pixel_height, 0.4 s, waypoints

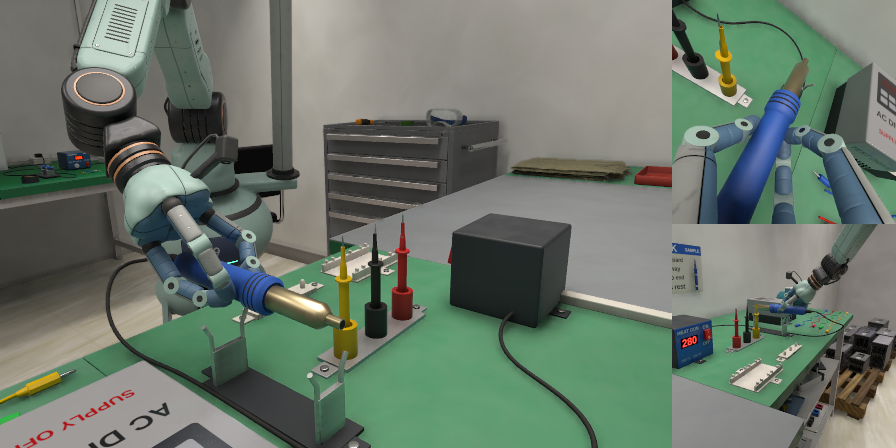R -115 182 427, 59 69 -42, -59 0 -81, 16, tips 0 -37 146, 6 4 144, -4 2 144. Base. Camera 288, -1 26 97, 100 3 0

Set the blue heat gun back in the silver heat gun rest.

R264329091499504500511t500525491i474485478m529483471
